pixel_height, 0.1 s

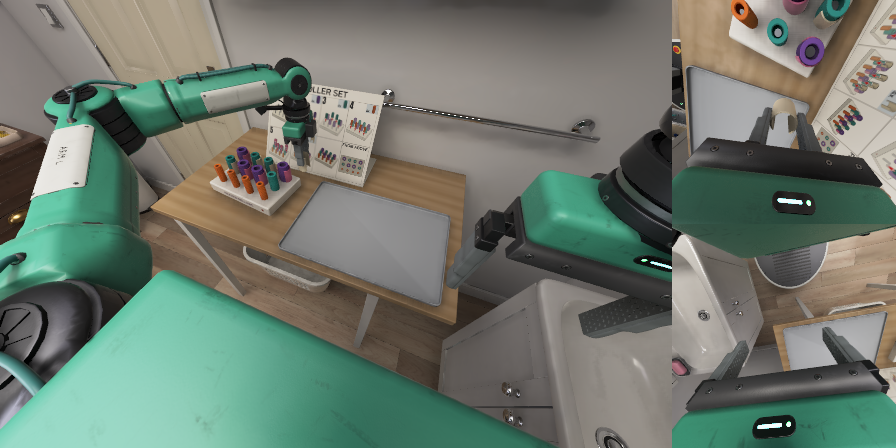R 179 211 81, -1 100 1, -92 -1 38, 110. L -99 397 584, 0 100 0, 24 0 97, 36. Camera 558, 0 77 63, 100 0 0

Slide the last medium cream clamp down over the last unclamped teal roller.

R522297347 L295156163500543500495
